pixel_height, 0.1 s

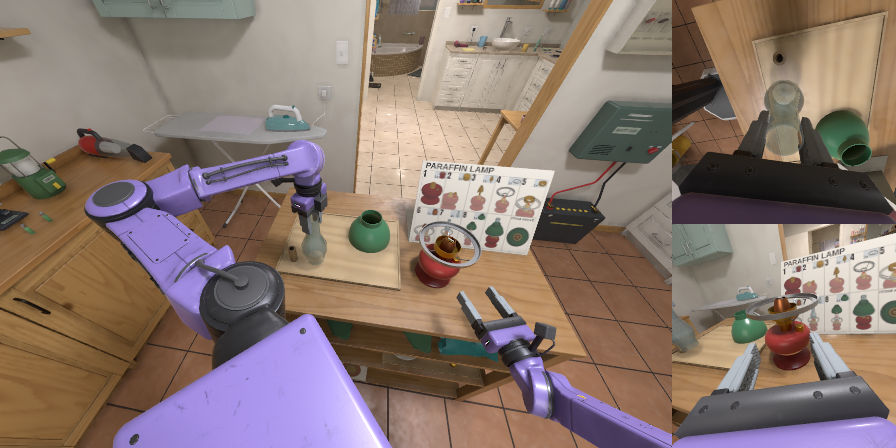R 357 549 279, -16 8 98, 99 0 16, 70. L -69 482 468, 0 100 0, 50 0 86, 43. Base. Head 57 46. Camera 690, 0 72 70, 100 0 0

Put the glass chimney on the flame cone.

R476295140 L324217229500500500490 B500500500
